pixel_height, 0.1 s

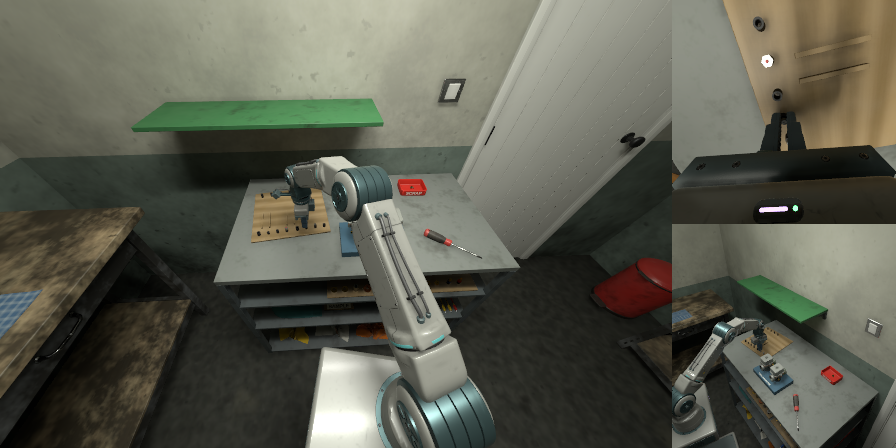R -123 635 615, 0 100 0, -5 0 100, 7. Camera 672, 0 72 69, 100 0 0

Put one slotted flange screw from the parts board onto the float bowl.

R304222040500500500493
